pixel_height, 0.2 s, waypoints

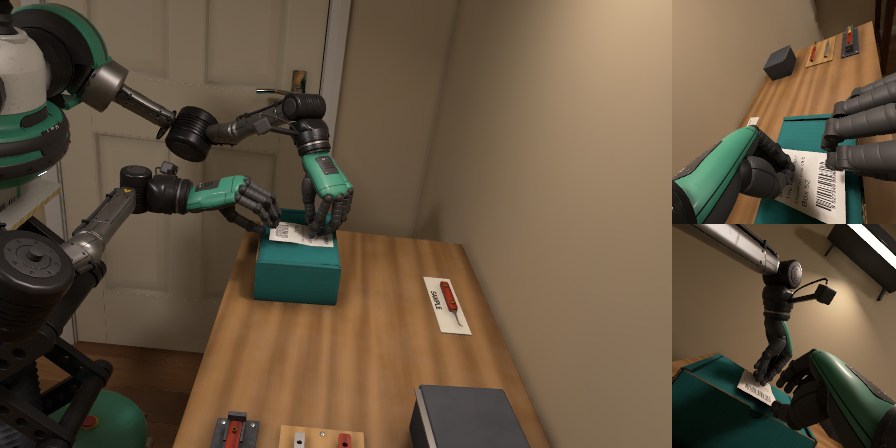R -70 426 867, 76 65 7, 65 -76 0, 18, tips 15 30 125, 21 63 126, 4 63 125, -12 63 121, -28 66 109. L 16 442 892, -7 100 -1, -65 -4 76, 0, tips 13 -42 123, 22 -50 125, 3 -49 124, -13 -51 122, -28 -53 110. Base. Camera 532, 5 43 90, 99 -12 0

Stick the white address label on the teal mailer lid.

R269231104510498512500t500499500i500500500m500500500r500500500l501500500 L313231085500500501500t501500500i500500500m500499501r500499500l500500500 B500500500
